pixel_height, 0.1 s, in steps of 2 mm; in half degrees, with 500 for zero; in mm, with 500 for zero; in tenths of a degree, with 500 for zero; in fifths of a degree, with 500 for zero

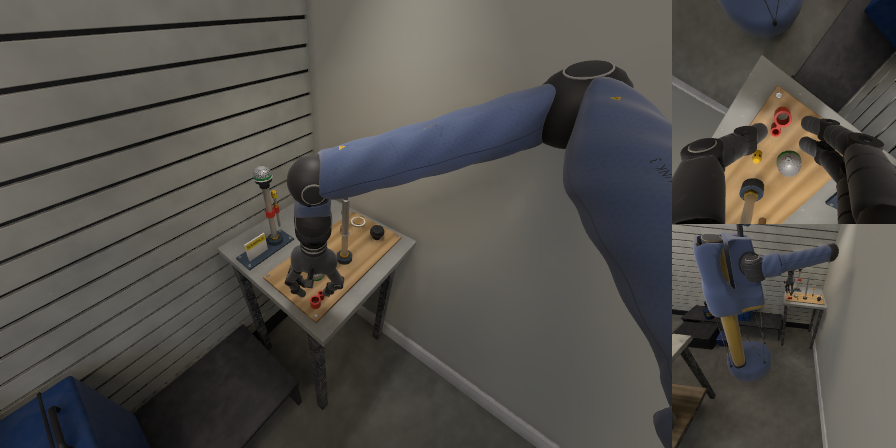R -59 612 446, -5 100 9, -99 -6 15, 42, tips 0 -33 177, 15 32 178, -15 32 178. Base. Head 11 40. Camera 1462, 0 65 76, 100 0 0

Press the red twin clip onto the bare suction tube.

R314289423493511501499t500500500i500500500m500500500 B500500500
